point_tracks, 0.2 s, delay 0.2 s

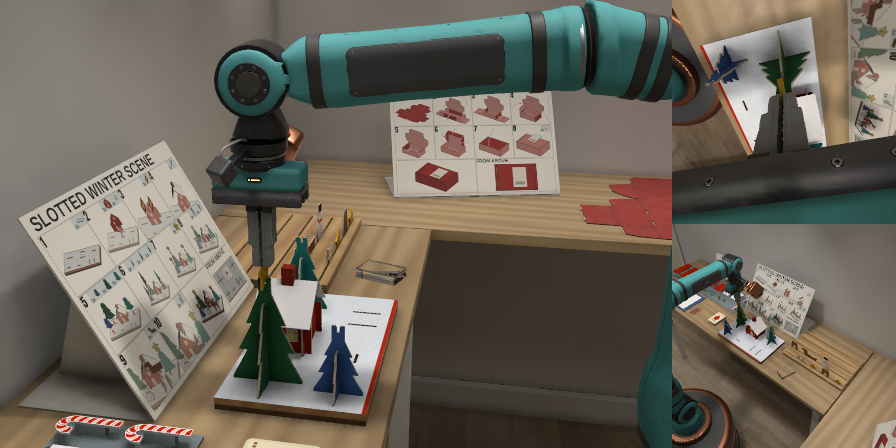R -92 40 938, 1 94 33, -98 -6 18, 2. Base. Camera 548, 0 -94 -33
0: (258.7, 163.0, 0.897)
1: (270.9, 255.2, 0.935)
2: (254.1, 254.0, 0.940)
base: (0.000, 0.000, 0.000)

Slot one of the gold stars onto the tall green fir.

0: (259.6, 176.5, 0.903)
1: (270.9, 267.6, 0.941)
2: (255.8, 266.5, 0.945)
